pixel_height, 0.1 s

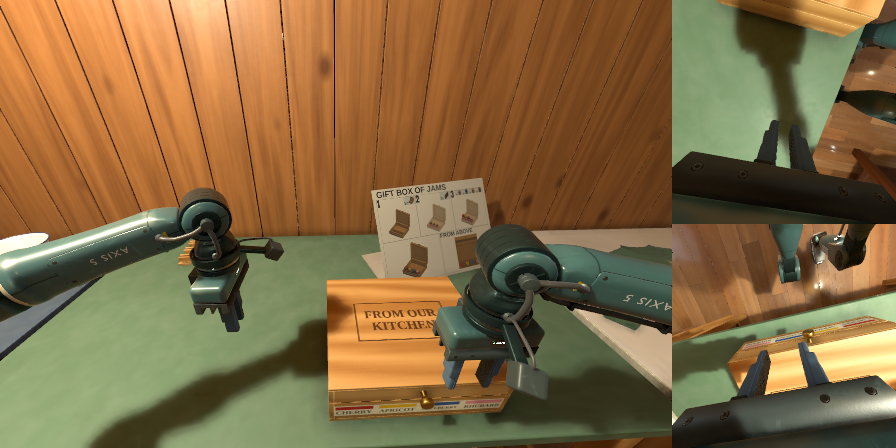R 191 364 213, 1 100 -1, -100 1 -4, 40. L -181 354 308, 0 100 0, 4 0 -100, 15. Base. Camera 516, 0 46 89, 100 0 0

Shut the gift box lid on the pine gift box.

R503368168500500500500 L234318163 B500500500
